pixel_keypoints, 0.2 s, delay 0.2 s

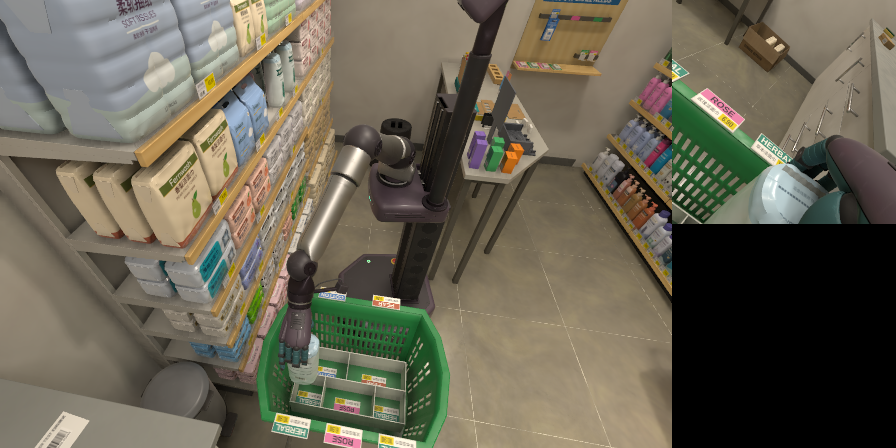R -83 329 834, -2 72 69, -10 69 -72, 50, tips 15 13 124, 21 77 126, 4 78 125, -12 73 122, -28 107 100. Base. Camera 1702, 2 -72 -69

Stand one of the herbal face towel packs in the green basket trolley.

R467671568471686554468716570t499505500i500499500m500498499r500499500l500500500 B500500500
